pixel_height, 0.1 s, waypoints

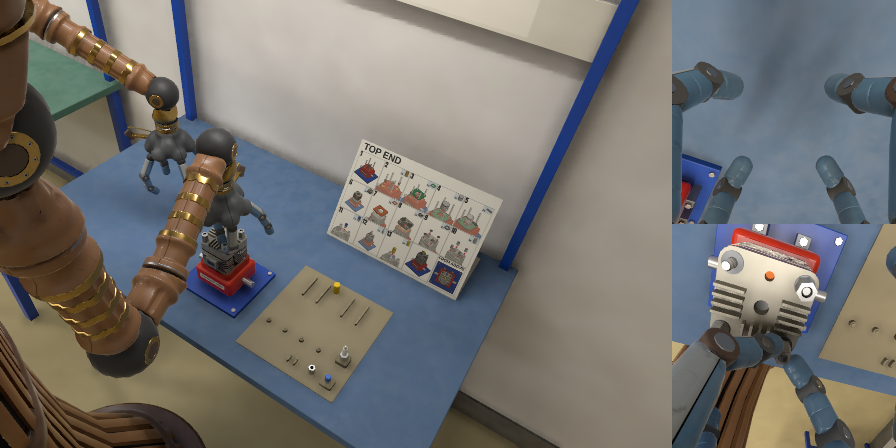R -185 921 858, 0 100 0, 50 0 -86, 9, tips 0 -14 179, 116 0 177, -1 14 178, -116 0 177. L -373 993 1160, 0 100 0, -63 0 78, 101, tips 0 60 179, 61 0 179, 0 -60 179, -60 0 179. Base. Camera 1108, 6 69 72, 100 -9 0

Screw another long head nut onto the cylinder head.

R224243186500499500507t500495500i507500496m500505500r493500496 L175180115501500500499t500500500i501500500m500500500r500500500 B500500500
